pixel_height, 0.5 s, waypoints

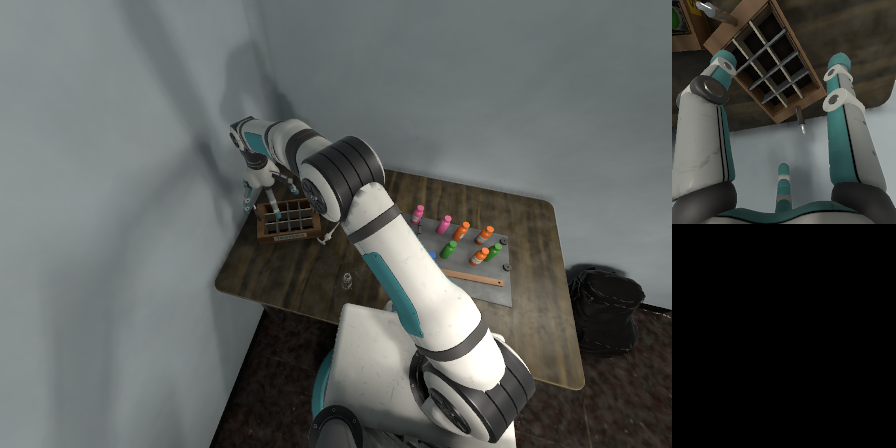R -222 723 550, 0 100 0, -99 0 -16, 158, tips 0 -89 147, 82 -27 150, 53 72 147, -53 72 147, -87 -28 147. Base. Camera 923, 0 86 52, 100 0 0

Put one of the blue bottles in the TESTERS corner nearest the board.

R273196198500500502492t500509500i496501497m496494500r504495500l508502500 B500499500
